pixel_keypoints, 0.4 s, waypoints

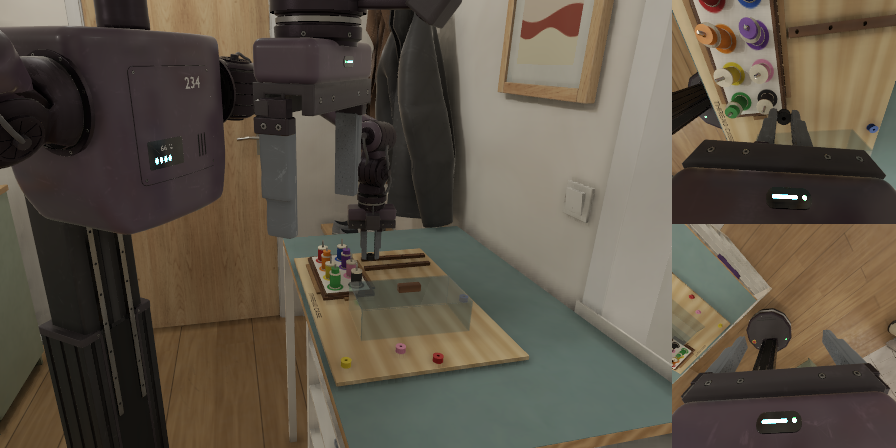R -14 -21 383, -1 94 34, -40 31 -87, 110. L 84 72 1139, 0 94 34, 100 -1 3, 19. Base. Camera 559, 1 -94 -34

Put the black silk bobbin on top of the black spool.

R482227500511433500442495500 L521472495524542495516542495 B500500500
